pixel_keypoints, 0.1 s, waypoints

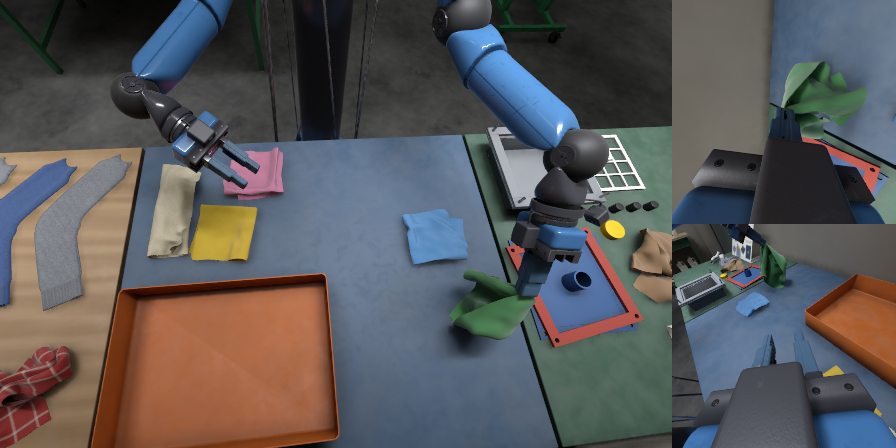R -169 -94 572, 79 57 21, -48 80 -37, 29. L 329 109 518, -8 93 36, -2 -36 93, 2. Base. Camera 704, 6 -39 -92

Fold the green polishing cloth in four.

R354365500 L723482435692581438699589445 B500500500
